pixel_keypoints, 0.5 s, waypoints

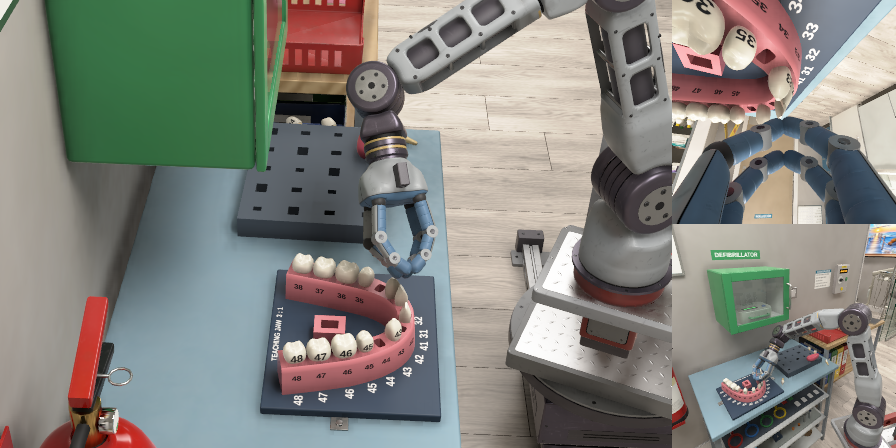R 96 58 1543, 16 97 -17, 95 -10 30, 0, tips 17 -6 146, 18 5 146, -18 5 146, -18 -6 146. Base. Camera 1100, 3 -80 -60

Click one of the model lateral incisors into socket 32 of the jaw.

R554391523548514508575517550t501466501i500535500m500535501r500466501 B500500500
